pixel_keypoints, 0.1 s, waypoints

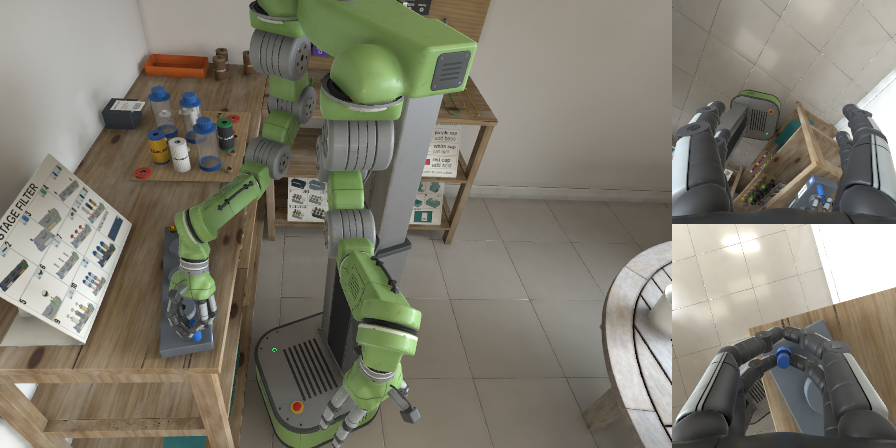R -336 239 984, -16 94 31, -98 -20 9, 0, tips 18 -7 146, 18 6 146, -18 13 145, -18 -15 145. L 51 323 750, -8 73 68, -80 36 -48, 126, tips 18 74 147, 18 -74 147, -18 -74 147, -18 74 147. Base. Camera 965, 8 -73 -68

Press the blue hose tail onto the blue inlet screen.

R356583500359654500349651501t500502499i500497498m500493499r500507499 L536726497493812498558742497 B500500500
